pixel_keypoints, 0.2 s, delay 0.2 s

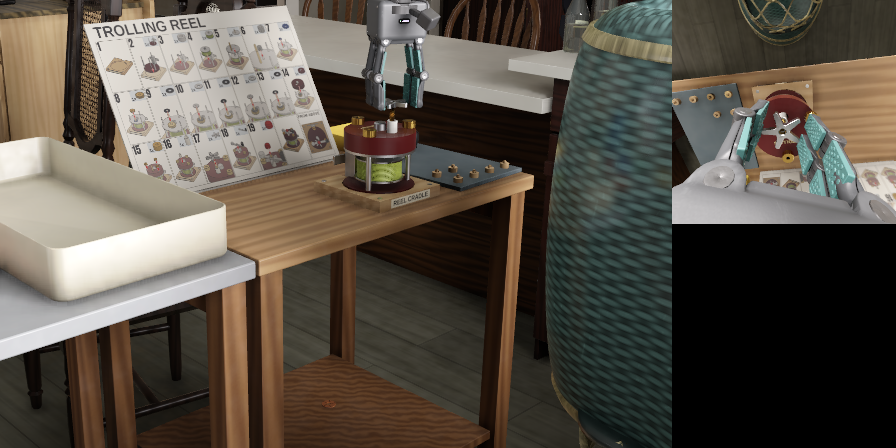R 91 -201 1521, -1 94 33, -94 10 -33, 50. Camera 473, 1 -95 -33

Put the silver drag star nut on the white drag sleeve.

R559202503574316502538320504
